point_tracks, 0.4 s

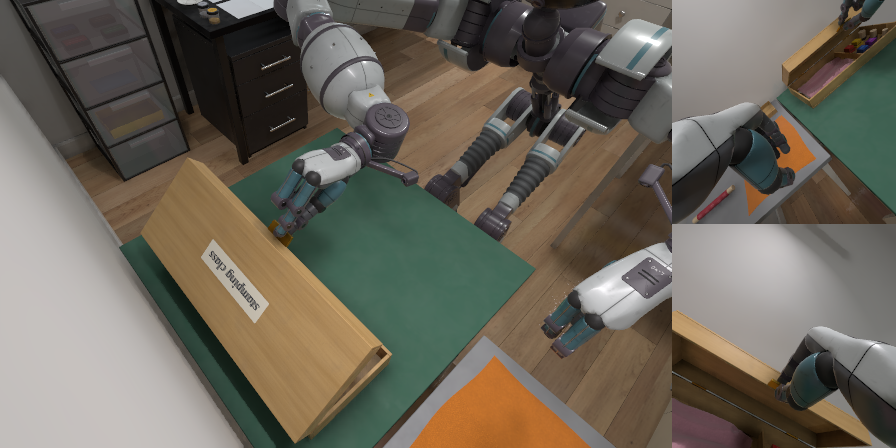R -83 3 623, -59 79 15, -44 -16 -88, 0, tips 22 45 153, 25 65 155, 9 56 79. L 340 149 558, -2 62 78, 86 -39 33, 26, tips 21 -35 153, 30 -81 155, 6 -82 155. Base. Camera 675, 2 -62 -78
0: (327.6, 165.0, 0.605)
1: (287.3, 226.0, 0.632)
2: (280.4, 224.1, 0.614)
3: (0.022, 0.045, 0.153)
4: (0.025, 0.065, 0.155)
5: (0.009, 0.056, 0.079)
10: (618.3, 284.5, 0.464)
11: (579.4, 317.8, 0.566)
12: (558.2, 332.9, 0.551)
13: (0.021, -0.035, 0.153)
14: (0.030, -0.081, 0.155)
15: (0.006, -0.082, 0.155)
base: (0.000, 0.000, 0.000)

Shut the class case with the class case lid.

0: (346.1, 182.5, 0.678)
1: (301.6, 234.0, 0.680)
2: (297.3, 230.3, 0.662)
3: (0.022, 0.053, 0.151)
4: (0.025, 0.059, 0.153)
10: (618.0, 284.3, 0.465)
11: (579.2, 317.7, 0.566)
12: (558.1, 332.8, 0.551)
14: (0.030, -0.082, 0.155)
